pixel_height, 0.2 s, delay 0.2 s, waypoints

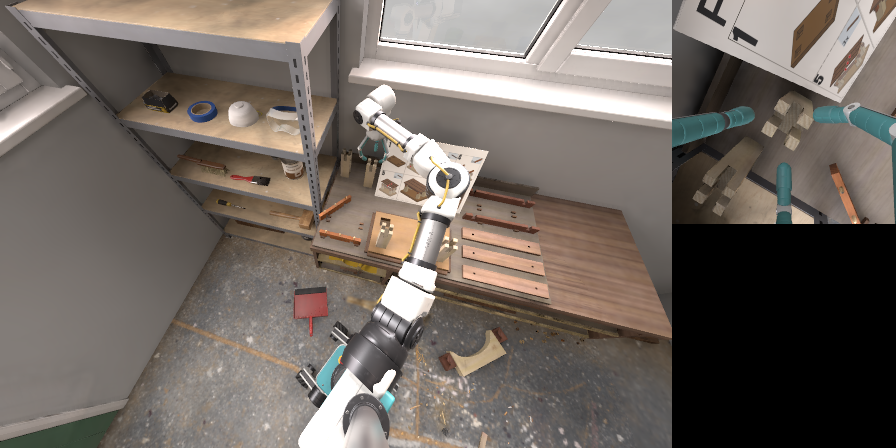R 170 734 771, 8 98 16, -27 17 -95, 64, tips 0 -38 199, 33 19 199, -33 19 199. Base. Head -50 60. Camera 948, 0 87 49, 100 0 0

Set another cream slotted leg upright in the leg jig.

R371165148500500500501t500500500i500500500m500500500 B500500500
